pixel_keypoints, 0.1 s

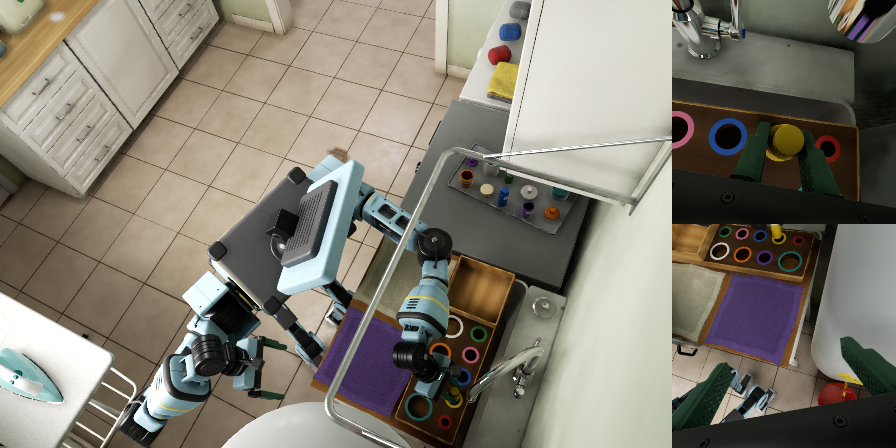R -138 364 1302, 70 35 63, 0 88 -48, 110. L 315 451 1404, 62 60 49, -50 80 -34, 29. Base. Camera 1596, -16 -47 -87

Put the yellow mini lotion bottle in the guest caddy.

R404705500 L592719501613761502619740500 B500500500
